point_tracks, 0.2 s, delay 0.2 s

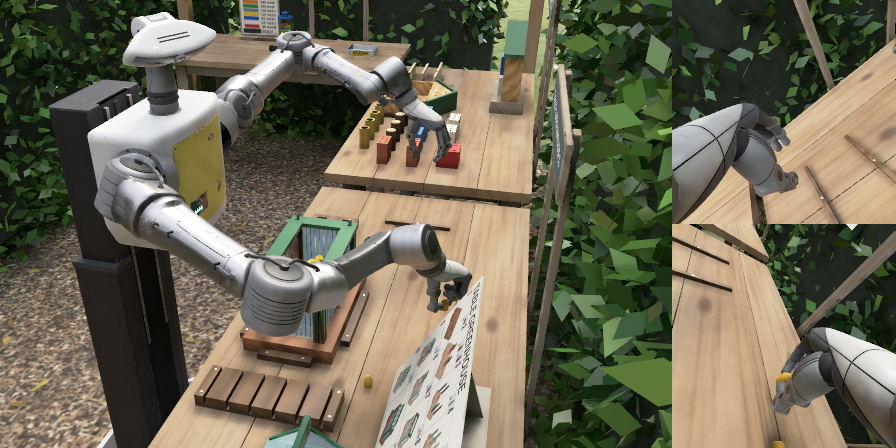R 237 181 1427, 2 88 48, 82 -29 49, 3, tips 17 37 122, 19 64 123, 7 48 71, -11 45 62. L 242 -184 1752, 1 88 47, -94 -16 31, 42, tips 14 -22 134, 25 -80 135, 6 -80 135, -11 -80 132. Base. Camera 926, -1 -88 -48
0: (446.9, 259.0, 1.369)
1: (439.7, 307.5, 1.421)
2: (447.4, 303.8, 1.433)
3: (0.017, 0.037, 0.122)
4: (0.019, 0.064, 0.123)
5: (0.007, 0.048, 0.071)
6: (-0.011, 0.045, 0.062)
10: (427.5, 111.3, 1.695)
11: (413.8, 152.9, 1.761)
12: (436.4, 155.7, 1.742)
13: (0.014, -0.022, 0.134)
14: (0.025, -0.080, 0.135)
15: (0.006, -0.080, 0.135)
16: (-0.011, -0.080, 0.132)
base: (0.000, 0.000, 0.000)

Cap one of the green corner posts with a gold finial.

0: (417.8, 223.0, 1.392)
1: (412.8, 272.2, 1.444)
2: (417.5, 268.2, 1.458)
3: (0.017, 0.049, 0.118)
4: (0.021, 0.052, 0.118)
5: (0.007, 0.049, 0.068)
6: (-0.011, 0.046, 0.060)
10: (427.6, 111.3, 1.695)
11: (413.9, 152.9, 1.761)
12: (436.5, 155.7, 1.742)
14: (0.024, -0.080, 0.135)
15: (0.006, -0.079, 0.135)
